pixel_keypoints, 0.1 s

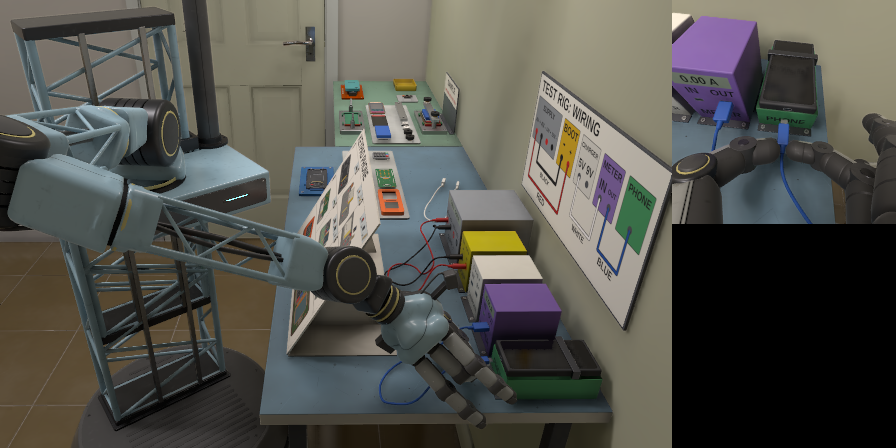R 219 220 914, 77 53 36, 8 47 -88, 5, tips 0 -16 158, 30 97 175, 0 12 160, -30 97 175. Base. Camera 683, 1 -87 -49

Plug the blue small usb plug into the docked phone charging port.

R583642496635691491639704496t500504498i500500500m500495497r500500500 B500500500
